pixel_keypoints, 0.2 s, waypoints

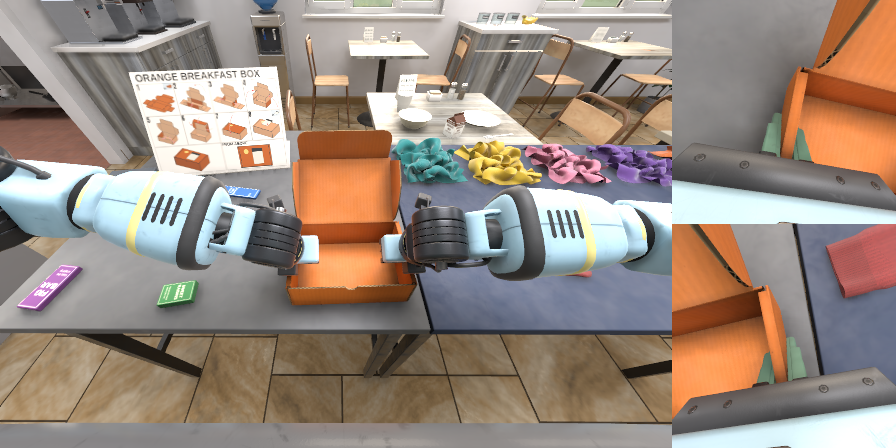R 140 73 516, -2 27 96, 100 -2 2, 9. L -90 75 514, -2 26 97, 100 -2 2, 9. Base. Head 0 48. Camera 454, 0 -67 -74

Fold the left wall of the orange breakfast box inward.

R578533500554546500565545500 L450537499464547500455548500 B500500500 E501500
